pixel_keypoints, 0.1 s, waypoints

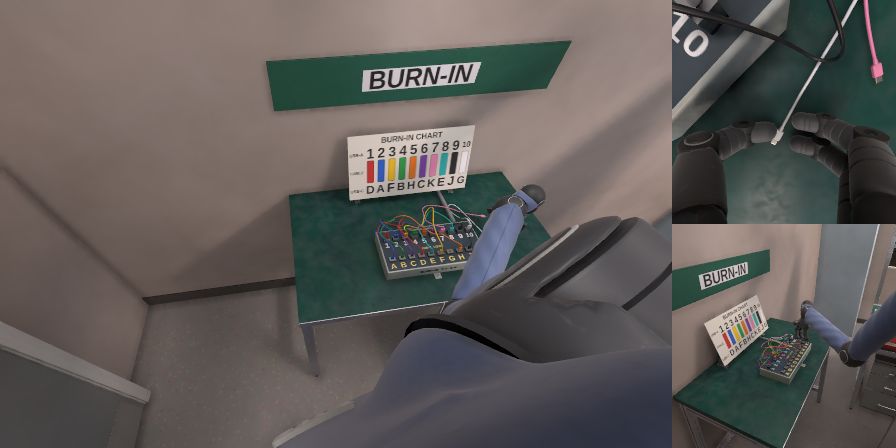R 604 65 1179, -4 58 82, 60 -64 48, 16, tips 0 -20 159, 15 18 160, -15 18 160. Base. Head -35 50. Camera 954, 0 -64 -77

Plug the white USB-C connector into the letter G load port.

R671496501655528500659520499t500500500i500500500m500500500 B500501500 E501500
